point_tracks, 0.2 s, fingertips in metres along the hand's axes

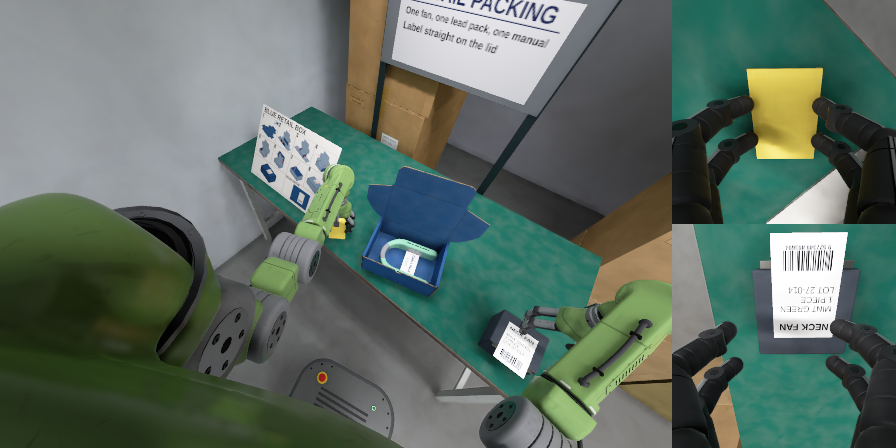R 517 280 601, 0 58 81, -75 -54 38, 79, tips 18 -48 147, 18 48 147, -18 47 147, -18 -48 147. L 8 8 945, 0 58 82, -99 -9 6, 49, tips 18 31 146, 18 -34 146, -18 -32 146, -18 34 146. Base. Camera 791, 0 -58 -81
0: (587.9, 325.5, 0.503)
1: (569.6, 352.7, 0.582)
2: (525.5, 323.5, 0.620)
3 thumb: (0.018, -0.048, 0.147)
4 index: (0.018, 0.048, 0.147)
5 middle: (-0.018, 0.047, 0.147)
6 ring: (-0.018, -0.048, 0.147)
10: (337.2, 205.2, 0.847)
11: (328.1, 224.3, 0.947)
12: (346.0, 225.9, 0.943)
13 thumb: (0.018, 0.031, 0.146)
14 index: (0.018, -0.034, 0.146)
15 middle: (-0.018, -0.032, 0.146)
16 ring: (-0.018, 0.034, 0.146)
base: (0.000, 0.000, 0.000)

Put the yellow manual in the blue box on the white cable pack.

0: (588.1, 325.8, 0.503)
1: (569.7, 352.9, 0.581)
2: (525.5, 323.6, 0.620)
4 index: (0.018, 0.047, 0.147)
10: (339.8, 207.2, 0.843)
11: (330.3, 226.2, 0.943)
12: (348.4, 227.8, 0.938)
13 thumb: (0.018, 0.033, 0.146)
14 index: (0.018, -0.033, 0.146)
15 middle: (-0.018, -0.031, 0.146)
16 ring: (-0.018, 0.033, 0.146)
